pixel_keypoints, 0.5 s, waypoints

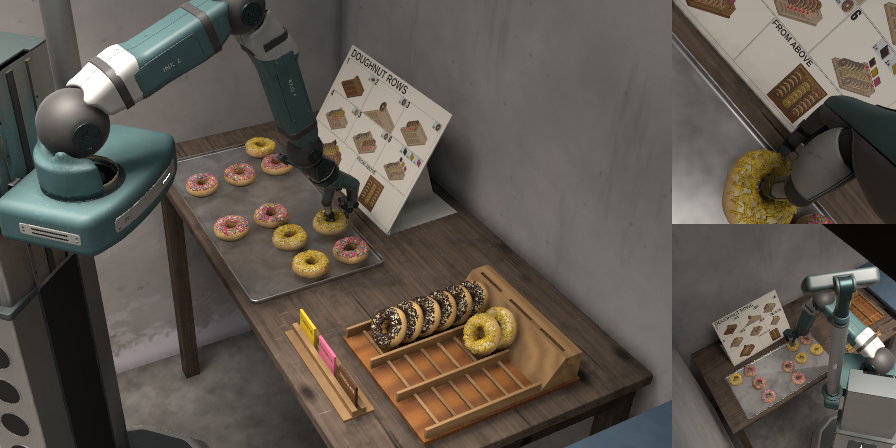R 8 -18 1921, -5 84 55, 79 -30 53, 14, tips 15 26 124, 15 66 126, 7 44 71. Base. Camera 1903, 1 -82 -57

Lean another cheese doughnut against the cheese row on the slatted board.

R520406449513477460522473454t501508498i501493498m500500495 B500500500
